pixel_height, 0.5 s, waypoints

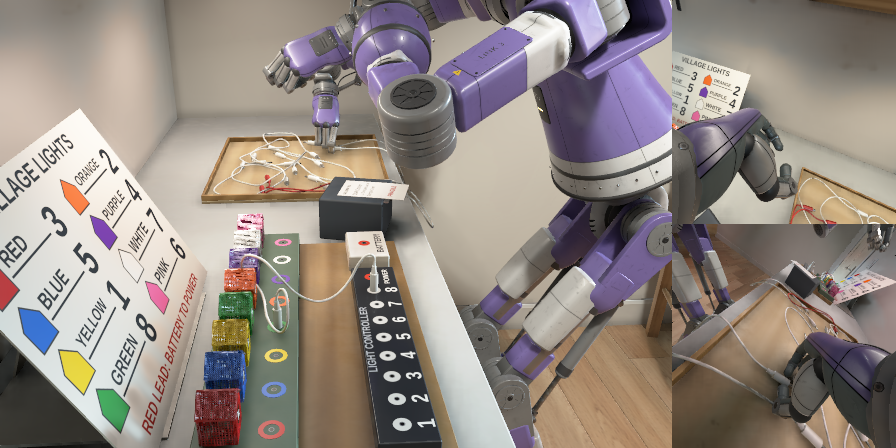R -17 464 1496, 0 100 0, -4 0 -100, 6, tips 17 32 106, 18 62 107, 7 43 74, -10 41 66. L -90 218 1113, -44 71 55, 79 0 61, 13, tips 17 -27 106, 17 -66 107, 6 -43 74, -10 -40 66. Base. Camera 465, -1 40 92, 100 1 0

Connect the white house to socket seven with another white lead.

R330152001500500500495t500505500i500493501m500500500r500500500 L285082248t500500500i500500500m500500500r500500500 B500500500
